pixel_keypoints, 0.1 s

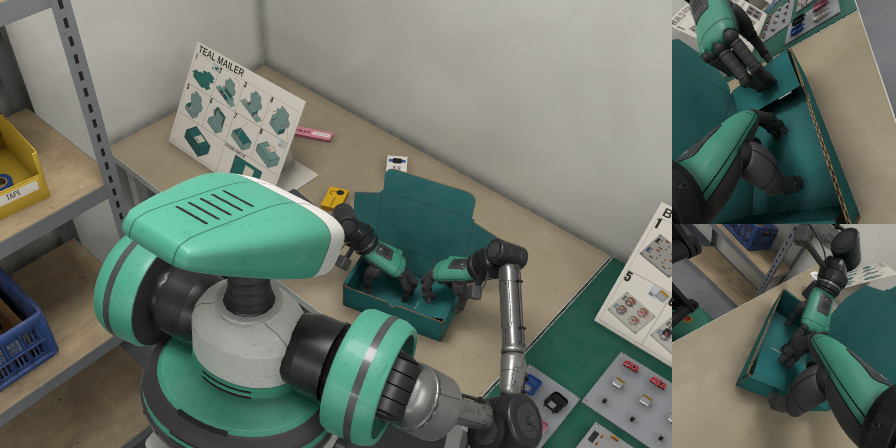R 234 170 1540, -1 73 69, -84 -37 39, 48, tips 15 15 124, 24 79 126, 6 77 125, -10 40 66, -21 39 59. L 118 157 1635, 0 71 70, -97 -16 17, 68, tips 15 -5 124, 24 -89 125, 6 -89 125, -10 -41 65, -21 -39 59. Base. Camera 1269, 0 -72 -70

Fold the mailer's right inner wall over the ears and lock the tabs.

R612560501619625502594608500t500505500i500494500m500496501r500500500l500500500 L553547501532596500567605501t500500500i500500500m500501500r500500499l500500500 B500500500
